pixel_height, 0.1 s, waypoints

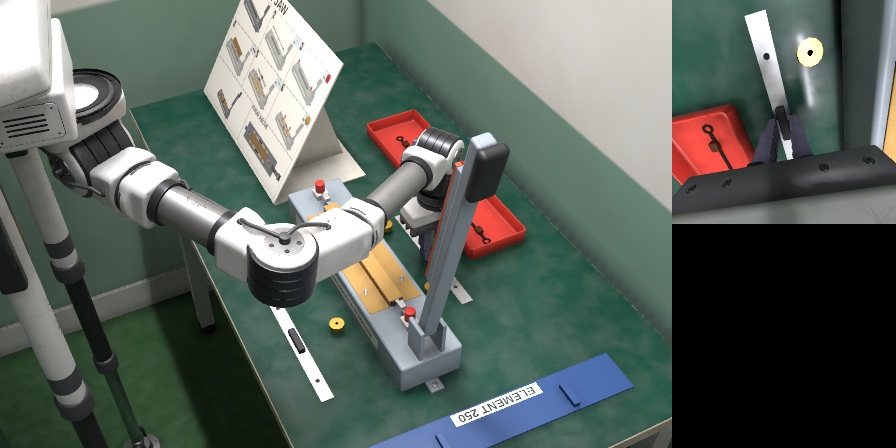R 137 1036 1025, 0 100 0, -91 0 -42, 17. Base. Camera 1055, -2 69 73, 100 3 0

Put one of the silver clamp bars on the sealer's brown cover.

R431249019500500500490
